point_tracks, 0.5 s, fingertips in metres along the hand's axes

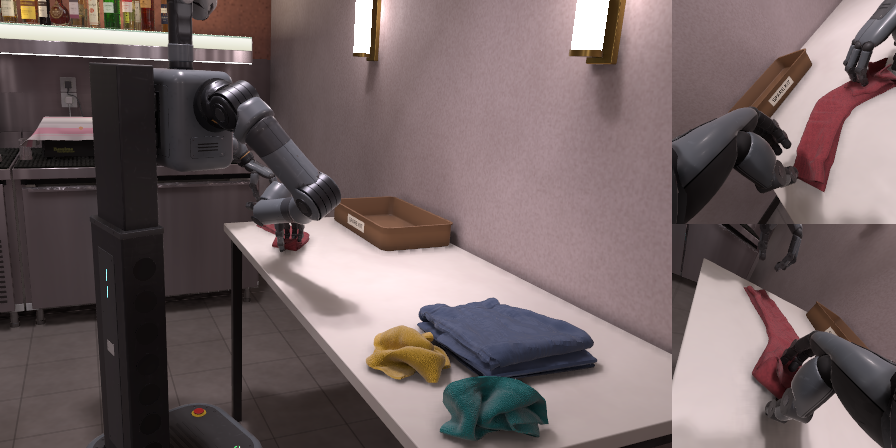R -160 58 1927, 0 92 39, 28 -37 89, 57, tips 17 10 124, 27 84 124, 6 84 125, -16 83 121. L -254 -95 2157, 4 97 25, -100 3 5, 28, tips 17 -25 124, 26 -69 125, 6 -69 124, -15 -69 121. Base. Camera 1367, 4 -97 -25
0: (283.8, 206.1, 1.880)
1: (280.6, 246.1, 1.892)
2: (289.2, 236.6, 1.961)
3 thumb: (0.017, 0.010, 0.124)
4 index: (0.027, 0.084, 0.124)
5 middle: (0.006, 0.084, 0.125)
6 ring: (-0.016, 0.083, 0.121)
10: (261.4, 163.0, 2.127)
11: (257.2, 196.6, 2.158)
12: (270.5, 196.1, 2.156)
13 thumb: (0.017, -0.025, 0.124)
14 index: (0.026, -0.069, 0.125)
15 middle: (0.006, -0.069, 0.124)
16 ring: (-0.015, -0.069, 0.121)
base: (0.000, 0.000, 0.000)

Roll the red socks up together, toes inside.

0: (284.7, 206.2, 1.886)
1: (281.5, 245.9, 1.899)
2: (289.6, 237.0, 1.963)
3 thumb: (0.017, 0.012, 0.124)
4 index: (0.027, 0.081, 0.124)
5 middle: (0.006, 0.082, 0.125)
6 ring: (-0.016, 0.077, 0.121)
10: (261.3, 163.0, 2.127)
11: (257.2, 196.6, 2.158)
12: (270.5, 196.1, 2.156)
14 index: (0.025, -0.069, 0.125)
15 middle: (0.006, -0.069, 0.125)
16 ring: (-0.014, -0.069, 0.121)
